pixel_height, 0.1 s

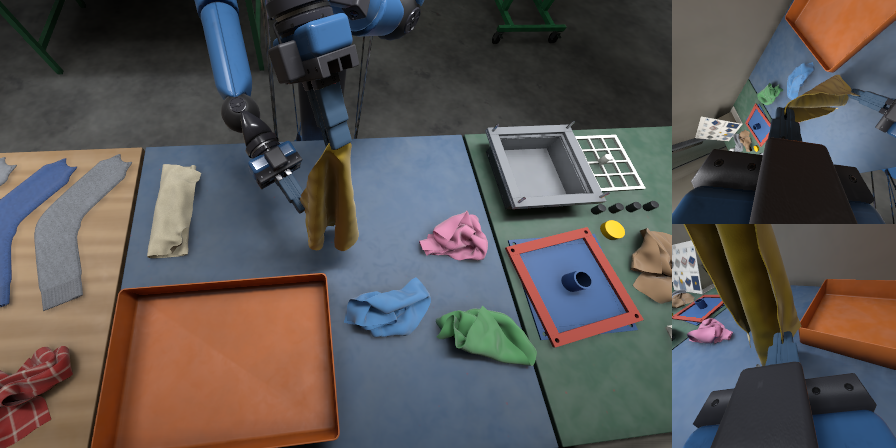R -38 547 269, 57 27 -77, -80 -1 -59, 2. L 19 313 253, 32 76 -57, -50 64 58, 2. Base. Camera 704, 5 92 39, 100 -6 0

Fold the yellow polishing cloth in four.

R300204159500499501498 L337134392500501501498 B500500500
